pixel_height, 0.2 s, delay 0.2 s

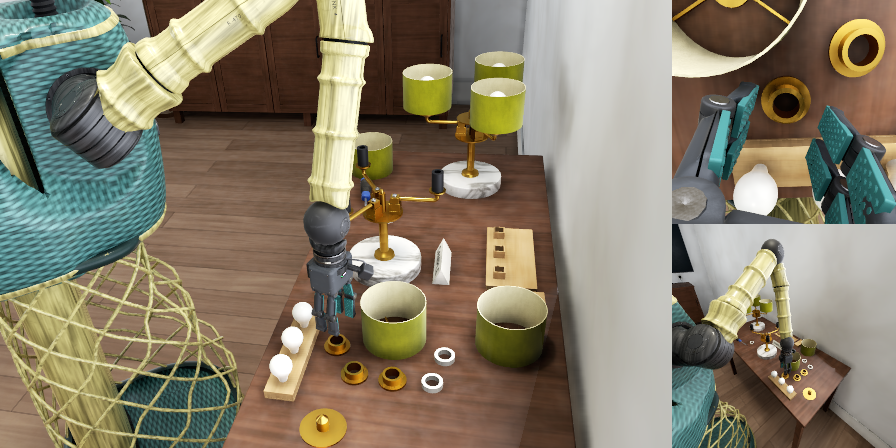R -64 853 991, 0 100 0, -53 0 -85, 52. Base. Camera 937, -4 53 84, 100 7 0

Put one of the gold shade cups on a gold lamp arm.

R336335033500500500500 B500500500
